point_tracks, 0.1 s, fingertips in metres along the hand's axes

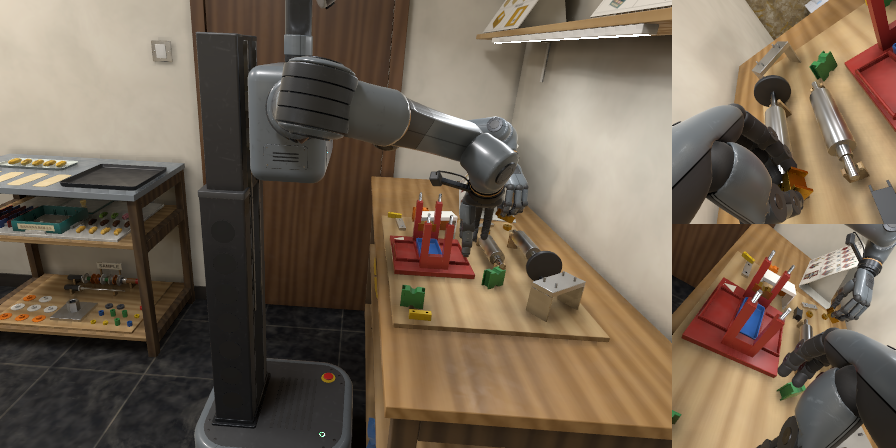R 274 35 918, -3 93 37, 32 -35 88, 71, tips 17 3 124, 28 90 125, 6 90 125, -17 90 121. L 486 -41 1275, -5 93 37, -16 -37 92, 16, tips 17 -30 123, 25 -63 125, 6 -62 124, -14 -60 120. Base. Camera 1283, 4 -93 -37
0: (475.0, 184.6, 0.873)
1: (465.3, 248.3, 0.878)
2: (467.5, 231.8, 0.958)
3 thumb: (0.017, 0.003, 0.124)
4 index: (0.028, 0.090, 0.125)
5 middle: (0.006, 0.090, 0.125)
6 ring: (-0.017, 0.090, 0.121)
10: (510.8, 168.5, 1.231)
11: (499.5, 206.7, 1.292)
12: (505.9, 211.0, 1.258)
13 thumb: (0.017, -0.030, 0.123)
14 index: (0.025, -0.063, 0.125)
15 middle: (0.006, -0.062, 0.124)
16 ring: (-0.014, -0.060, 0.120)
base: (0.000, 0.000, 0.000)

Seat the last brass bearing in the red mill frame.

0: (475.0, 184.6, 0.873)
1: (465.2, 248.4, 0.877)
2: (467.4, 231.8, 0.958)
4 index: (0.028, 0.089, 0.125)
6 ring: (-0.017, 0.091, 0.121)
10: (518.5, 173.8, 1.268)
11: (508.6, 211.6, 1.321)
12: (512.6, 214.1, 1.302)
13 thumb: (0.020, -0.043, 0.119)
14 index: (0.024, -0.050, 0.120)
15 middle: (0.006, -0.061, 0.124)
